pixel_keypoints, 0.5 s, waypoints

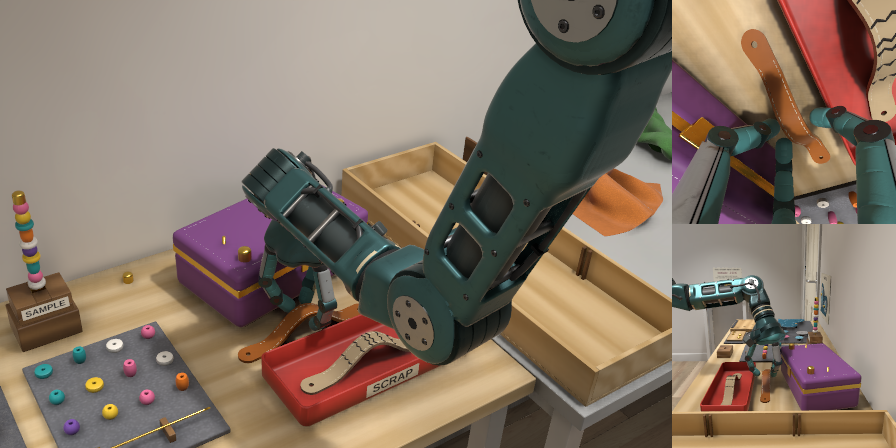R -48 104 1114, -7 80 60, -45 51 -73, 28, tips 0 -14 152, 34 19 153, -13 7 152. Base. Camera 754, 3 -83 -56

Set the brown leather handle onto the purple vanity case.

R468509500471600498456628501t500500500i494496500m500500500 B500500500
